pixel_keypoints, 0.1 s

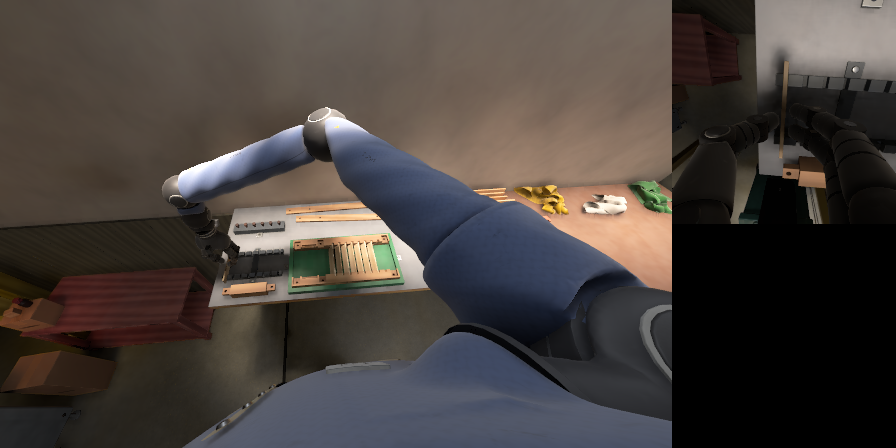R -437 141 887, -5 63 78, 99 -4 9, 12, tips 0 -18 176, 15 16 178, -15 16 178. Base. Head -15 50. Camera 836, 0 -63 -77

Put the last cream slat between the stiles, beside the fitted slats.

R379528510388554510393553508i500500500m500500500 B500500500
